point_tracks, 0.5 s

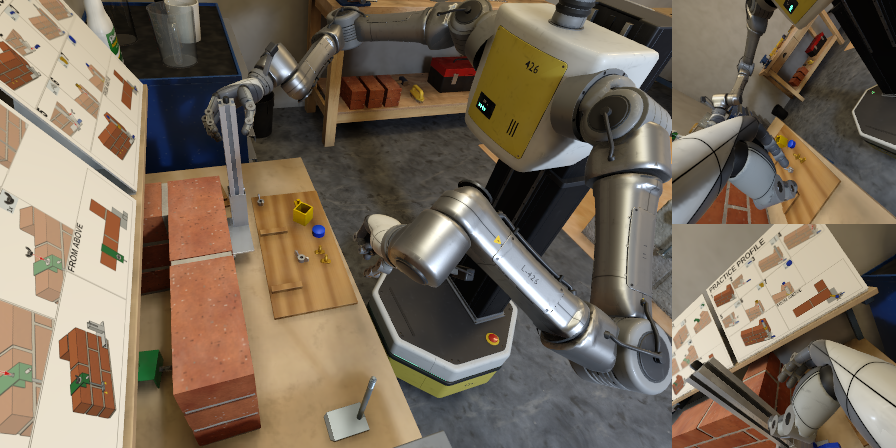R -235 -210 848, 8 92 -38, -100 6 -7, 48, tips 13 19 134, 25 83 136, 6 83 135, -11 83 131. L 62 72 709, -33 59 74, 3 79 -62, 10, tips 15 -32 134, 17 -70 136, 7 -47 81, -11 -44 72. Base. Camera 732, 9 -71 -70
0: (230.4, 86.0, 0.894)
1: (244.7, 127.6, 0.851)
2: (213.7, 129.0, 0.846)
3: (0.013, 0.019, 0.134)
4: (0.025, 0.083, 0.136)
5: (0.006, 0.083, 0.135)
6: (-0.011, 0.083, 0.131)
10: (397.4, 223.5, 0.621)
11: (368.9, 268.6, 0.700)
12: (367.5, 254.7, 0.719)
13: (0.015, -0.032, 0.134)
14: (0.017, -0.070, 0.136)
15: (0.007, -0.047, 0.081)
16: (-0.011, -0.044, 0.072)
base: (0.000, 0.000, 0.000)

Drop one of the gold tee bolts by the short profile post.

0: (230.6, 11.4, 0.765)
1: (243.1, 76.5, 0.791)
2: (213.2, 73.4, 0.802)
3: (0.013, 0.018, 0.134)
4: (0.024, 0.083, 0.136)
10: (361.3, 223.1, 0.731)
11: (336.7, 254.5, 0.820)
12: (345.1, 246.2, 0.837)
13: (0.016, -0.032, 0.134)
15: (0.007, -0.048, 0.080)
16: (-0.011, -0.044, 0.071)
base: (0.000, 0.000, -0.001)
